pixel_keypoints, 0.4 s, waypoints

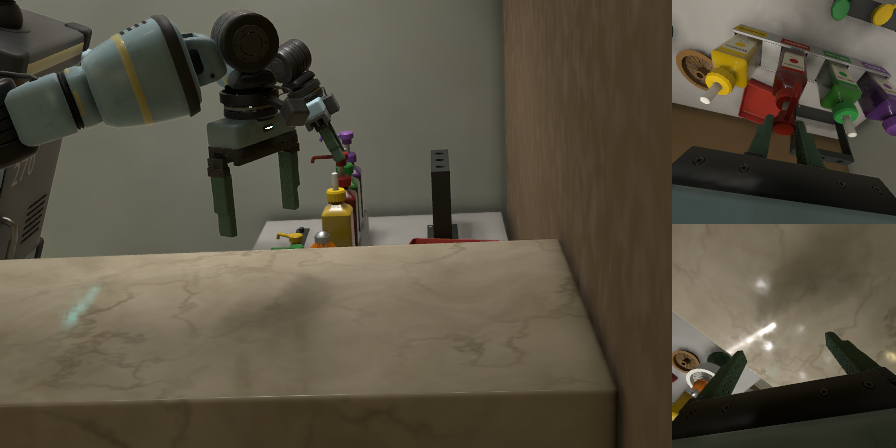R -92 -14 1264, 7 95 30, -57 28 -77, 110. L 6 -141 2070, 48 85 22, 7 -28 96, 29. Base. Camera 705, -7 -95 -29

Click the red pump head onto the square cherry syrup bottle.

R417336501457459501391502501 L475331504505406502503413506 B500500500
